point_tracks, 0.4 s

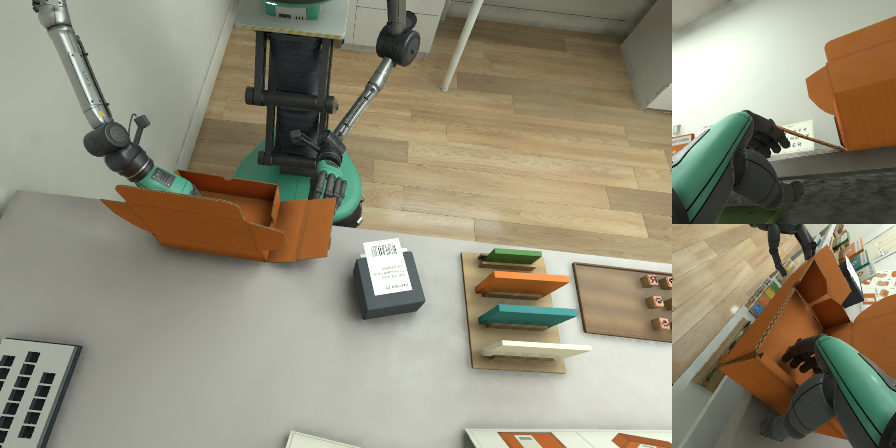R -347 -25 908, -14 64 76, 99 17 4, 78, tips 15 0 124, 21 94 125, 4 93 125, -13 94 122, -28 95 107. L -56 -40 961, -34 93 -14, -33 2 94, 46, tips 15 -16 125, 21 -76 126, 4 -77 126, -12 -78 121, -28 -81 110. Base. Camera 1689, 6 -45 -89
0: (171.7, 172.7, 0.817)
1: (158.7, 208.3, 0.906)
2: (202.4, 215.7, 0.910)
3: (0.015, 0.000, 0.124)
4: (0.021, 0.094, 0.125)
5: (0.004, 0.093, 0.125)
6: (-0.013, 0.094, 0.122)
7: (-0.028, 0.095, 0.107)
10: (328.4, 160.0, 0.978)
11: (307.7, 206.8, 0.992)
12: (315.3, 205.1, 0.930)
13: (0.015, -0.016, 0.125)
14: (0.021, -0.076, 0.126)
15: (0.004, -0.077, 0.126)
16: (-0.012, -0.078, 0.121)
17: (-0.028, -0.081, 0.110)
base: (0.000, 0.000, 0.000)

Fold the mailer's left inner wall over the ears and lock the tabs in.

0: (174.7, 175.5, 0.826)
1: (159.6, 209.7, 0.914)
2: (203.9, 217.6, 0.920)
4: (0.023, 0.097, 0.125)
7: (-0.028, 0.096, 0.107)
10: (332.9, 158.1, 0.941)
11: (309.5, 205.5, 0.958)
12: (308.5, 201.0, 0.895)
13: (0.015, -0.018, 0.125)
15: (0.004, -0.076, 0.126)
16: (-0.012, -0.077, 0.121)
17: (-0.028, -0.079, 0.110)
